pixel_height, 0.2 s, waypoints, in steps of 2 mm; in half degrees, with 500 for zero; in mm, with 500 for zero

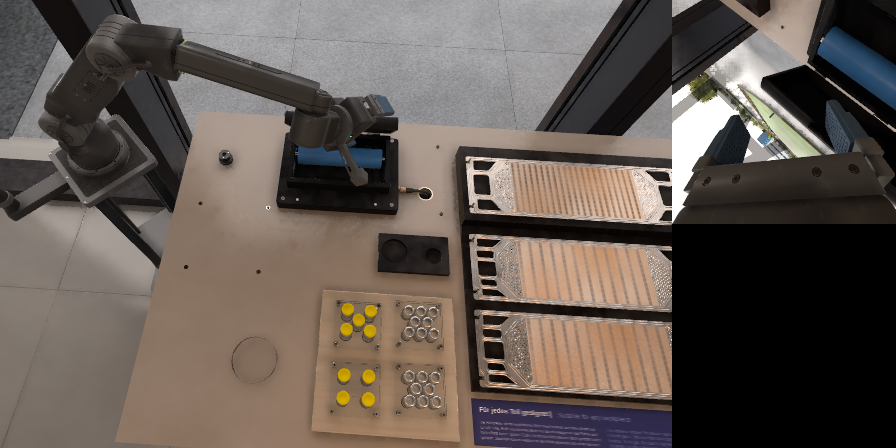R 67 679 550, 57 60 56, -66 74 -13, 94. Camera 1787, 1 90 44, 100 -1 0

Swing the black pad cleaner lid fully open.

R366099563500500500500
